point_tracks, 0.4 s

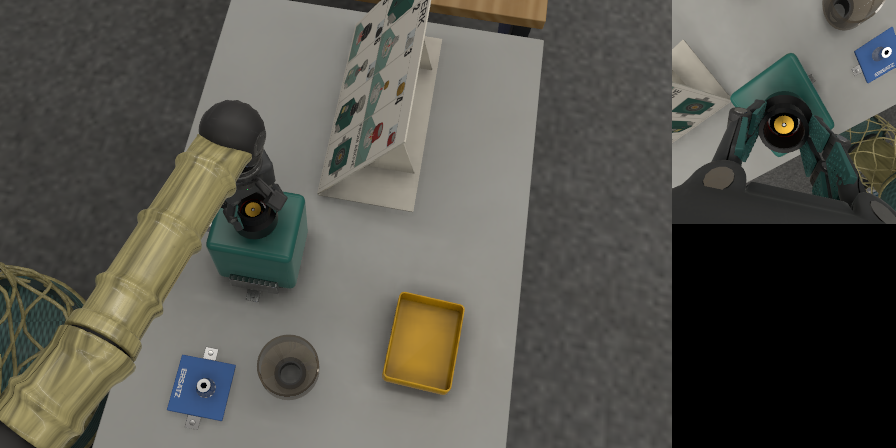R -137 -32 1155, 0 38 92, -87 45 -19, 56. Camera 1275, 0 -39 -92
0: (241.7, 169.9, 1.044)
1: (271.6, 193.1, 1.162)
2: (229.6, 213.8, 1.148)

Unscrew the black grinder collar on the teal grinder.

0: (242.2, 170.1, 1.044)
1: (255.8, 185.0, 1.168)
2: (245.7, 222.4, 1.142)
